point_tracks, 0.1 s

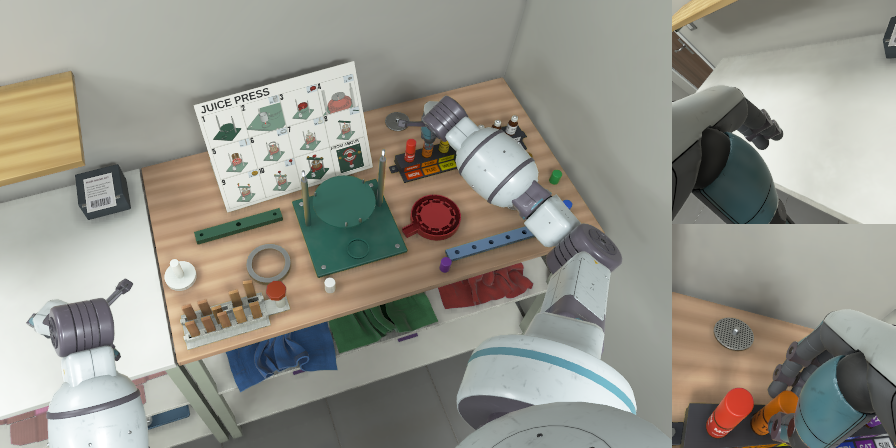R 258 -235 1690, 1 52 86, 17 -84 51, 15, tips 21 40 152, 35 74 154, 10 77 154. L -494 224 1187, 2 53 85, 91 34 -23, 119, tips 21 14 152, 30 -130 154, 6 -130 154. Base. Camera 1406, -1 -54 -84
0: (433.9, 109.0, 1.587)
1: (427.5, 143.2, 1.681)
2: (428.7, 133.4, 1.699)
3: (0.021, 0.040, 0.152)
4: (0.035, 0.074, 0.154)
5: (0.010, 0.077, 0.154)
10: (56.3, 313.1, 1.085)
11: (110.5, 352.3, 1.170)
12: (52.5, 324.6, 1.203)
13: (0.021, 0.014, 0.152)
14: (0.030, -0.130, 0.154)
15: (0.006, -0.130, 0.154)
base: (0.000, 0.000, 0.000)

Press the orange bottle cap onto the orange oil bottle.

0: (433.1, 113.3, 1.602)
1: (427.1, 145.2, 1.699)
2: (427.7, 139.6, 1.710)
3: (0.026, 0.081, 0.133)
4: (0.030, 0.053, 0.145)
5: (0.008, 0.054, 0.144)
10: (56.8, 311.4, 1.087)
11: (110.9, 350.8, 1.172)
12: (52.9, 323.2, 1.205)
13: (0.021, 0.013, 0.152)
